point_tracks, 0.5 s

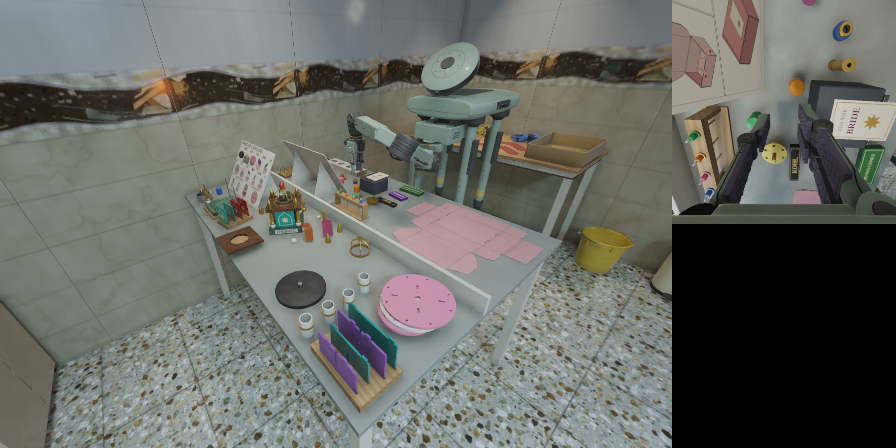R 108 -299 1498, 4 86 51, 76 -35 54, 34. Base. Camera 663, -4 -86 -51
0: (355.1, 144.7, 1.437)
1: (351.5, 168.4, 1.483)
2: (358.8, 165.9, 1.512)
base: (0.000, 0.000, 0.000)

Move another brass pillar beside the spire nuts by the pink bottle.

0: (360.1, 143.4, 1.542)
1: (357.4, 165.8, 1.586)
2: (362.7, 163.1, 1.622)
